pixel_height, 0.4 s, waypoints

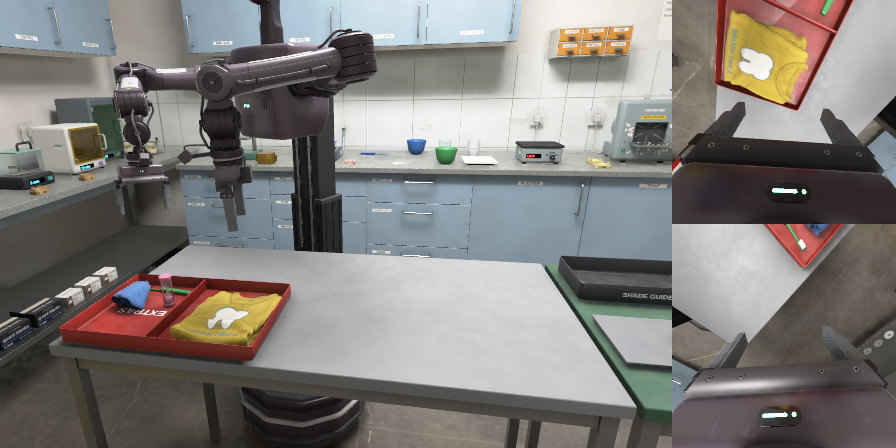R -550 323 1143, -2 100 -9, -79 -7 -61, 110. L -226 278 888, 5 100 -1, -8 1 100, 110. Base. Camera 509, -1 32 95, 100 2 0

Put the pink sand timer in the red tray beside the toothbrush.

R144207186500500500500 L272214219500463504500 B500500500
